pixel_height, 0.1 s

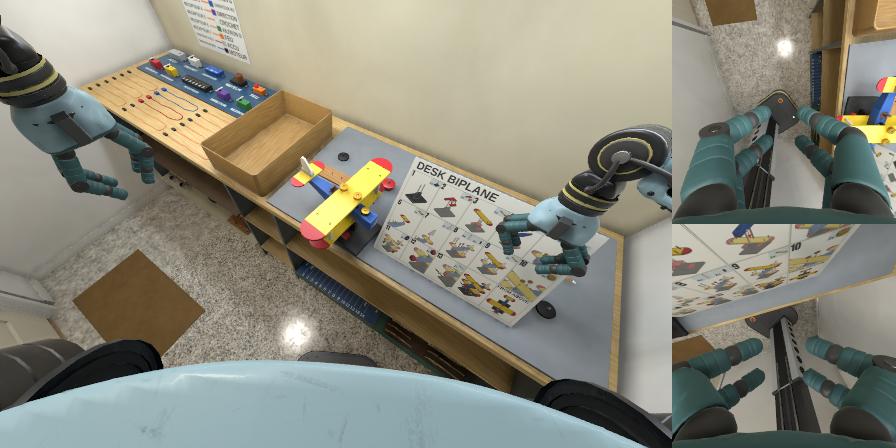R 361 422 189, -11 96 -26, 66 -12 -74, 37, tips 19 -26 112, 19 27 113, -19 27 112, -19 -28 113. L -330 276 263, 0 100 0, 66 0 75, 26, tips 19 21 131, 19 -21 131, -19 -21 131, -19 21 131. Base. Head 5 57. Camera 693, 0 84 54, 100 0 0

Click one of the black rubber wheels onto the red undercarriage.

R570267275501513494501t500498500i500500498m500501499r500500498 L127177417500500500501t500501500i500500500m500500500r500500500 B500500500
